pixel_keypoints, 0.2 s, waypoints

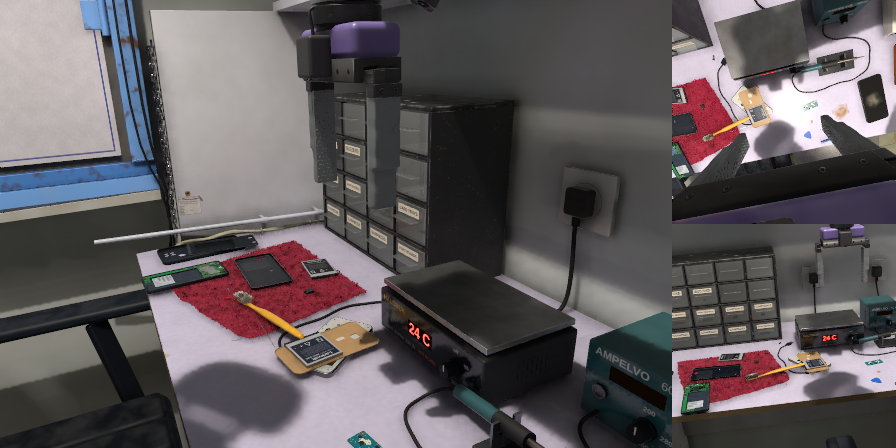R 15 -43 494, 3 95 31, 44 27 -86, 110. Camera 367, -3 -95 -31

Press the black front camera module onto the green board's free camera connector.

R511246500495423468536449539
